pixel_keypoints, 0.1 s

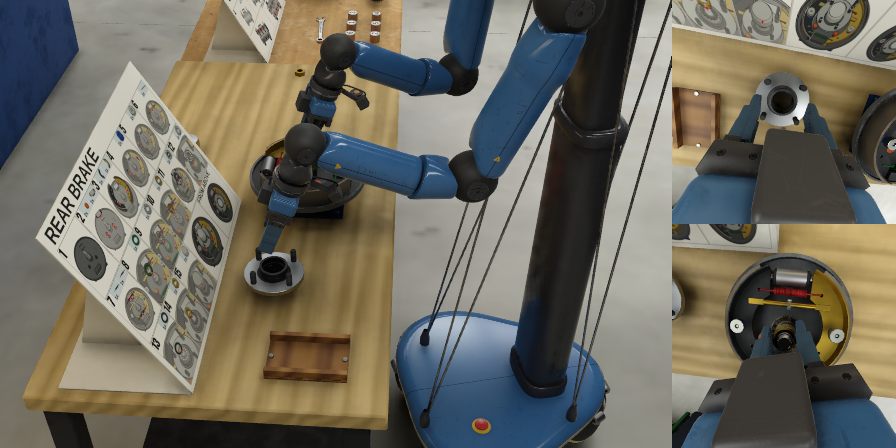R -68 -179 1863, -33 78 54, -19 -61 77, 33. L -127 20 1636, -33 72 61, 8 -63 78, 62. Base. Camera 2038, -1 -78 -63

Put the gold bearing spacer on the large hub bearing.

R485313503469386510467378496 L451445500 B500500500
